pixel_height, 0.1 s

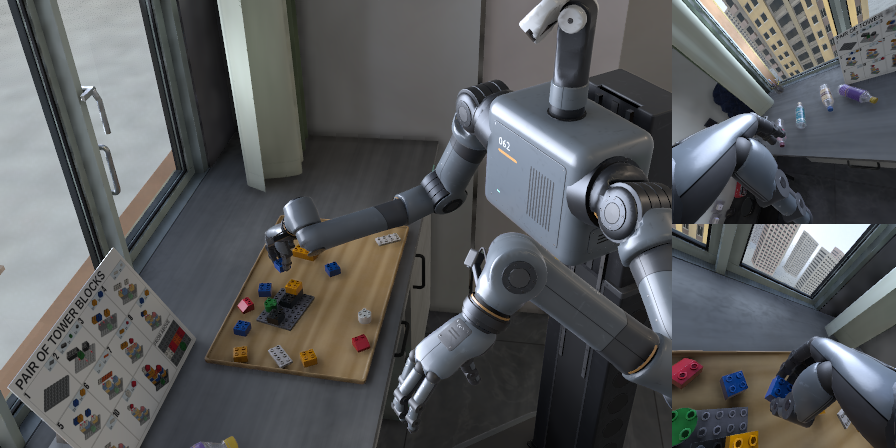R -219 1167 1506, -1 100 -1, -55 0 84, 25, tips 16 25 123, 25 66 125, 6 67 125, -13 41 62. L 89 817 733, 0 100 0, 91 0 42, 96, tips 17 13 122, 29 -106 123, 6 -107 125, -18 -107 121. Base. Camera 1240, -4 58 82, 100 7 0

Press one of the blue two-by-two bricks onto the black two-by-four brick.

R281263091500481500486t504534487i499482494m500483493r500500497 L437391424 B500500500
